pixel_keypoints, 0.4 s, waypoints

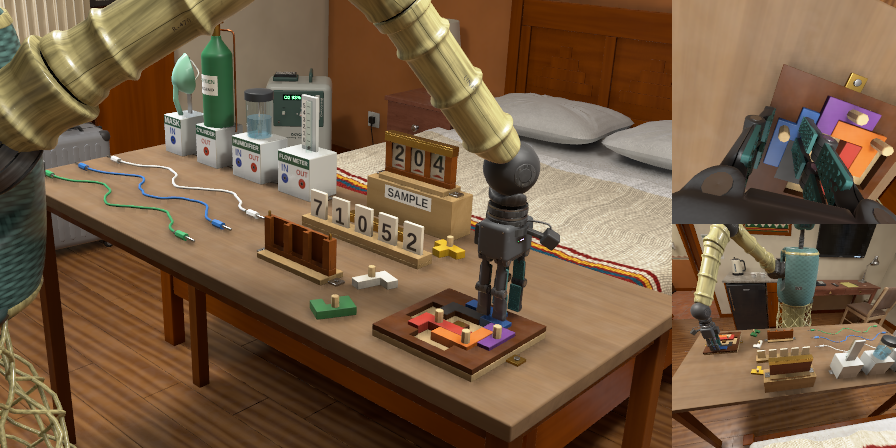R 270 128 1410, -1 93 36, -68 26 -69, 34. Camera 665, 1 -93 -36

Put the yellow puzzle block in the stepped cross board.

R667509499670602499653618499
